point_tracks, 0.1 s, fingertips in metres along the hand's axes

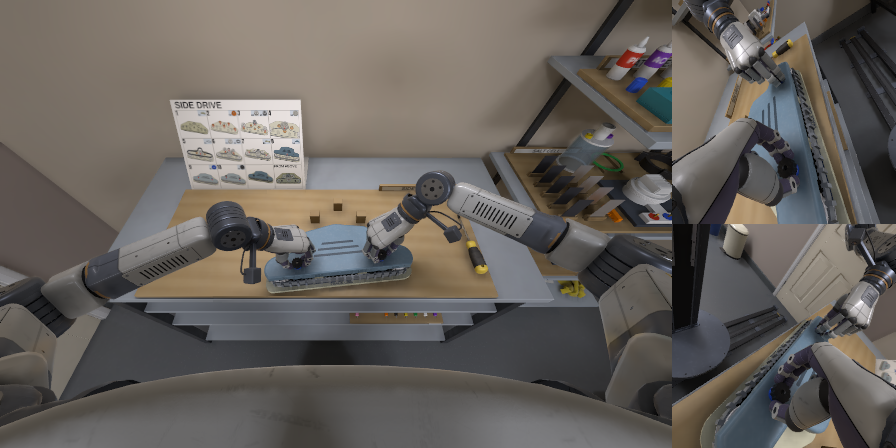R 119 80 644, 1 59 81, -93 29 -20, 21, tips 15 27 124, 24 63 125, 7 64 125, -10 40 64, -21 39 57. L -99 99 630, -2 58 81, -93 28 -22, 21, tips 16 -28 124, 24 -63 126, 6 -64 125, -9 -40 63, -21 -40 57. Base. Head 0 54. Camera 675, 0 -58 -81
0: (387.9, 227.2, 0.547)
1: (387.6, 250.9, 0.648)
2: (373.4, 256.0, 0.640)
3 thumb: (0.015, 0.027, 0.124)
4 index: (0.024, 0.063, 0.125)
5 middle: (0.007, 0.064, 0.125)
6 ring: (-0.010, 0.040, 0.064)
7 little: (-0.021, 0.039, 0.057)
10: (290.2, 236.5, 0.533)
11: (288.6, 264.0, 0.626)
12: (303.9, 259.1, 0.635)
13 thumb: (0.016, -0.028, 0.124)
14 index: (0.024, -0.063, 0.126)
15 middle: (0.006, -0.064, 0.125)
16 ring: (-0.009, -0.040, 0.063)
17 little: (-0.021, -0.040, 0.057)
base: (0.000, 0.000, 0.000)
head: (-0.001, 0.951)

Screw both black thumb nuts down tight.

0: (388.4, 227.4, 0.546)
1: (385.4, 253.9, 0.643)
2: (375.5, 252.9, 0.645)
3 thumb: (0.017, 0.044, 0.119)
4 index: (0.023, 0.054, 0.122)
5 middle: (0.006, 0.054, 0.121)
6 ring: (-0.010, 0.040, 0.061)
7 little: (-0.020, 0.040, 0.054)
10: (289.9, 236.0, 0.533)
11: (291.5, 260.7, 0.631)
12: (301.3, 261.7, 0.630)
13 thumb: (0.016, -0.045, 0.120)
14 index: (0.023, -0.054, 0.123)
15 middle: (0.006, -0.055, 0.122)
16 ring: (-0.009, -0.040, 0.061)
17 little: (-0.021, -0.039, 0.056)
base: (0.000, 0.000, -0.001)
head: (-0.003, 0.950)
